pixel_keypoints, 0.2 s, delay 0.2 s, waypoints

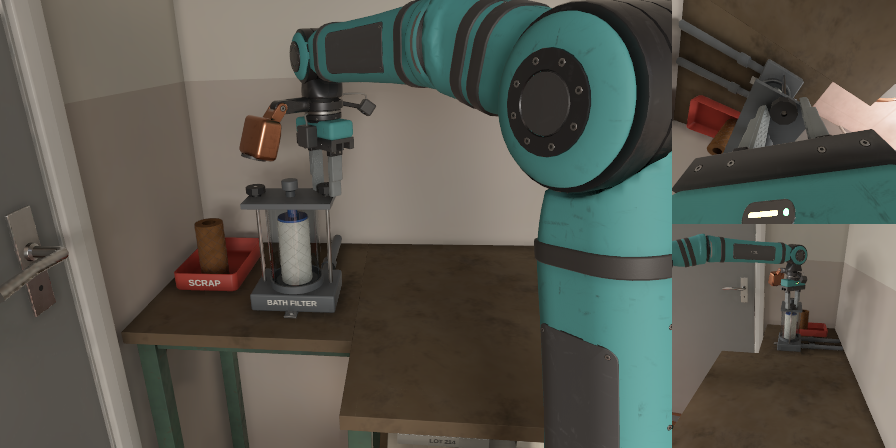R -17 -68 883, 4 94 35, 58 26 -77, 43. Camera 469, -4 -94 -35

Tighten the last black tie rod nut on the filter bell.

R486342500487440482492444519
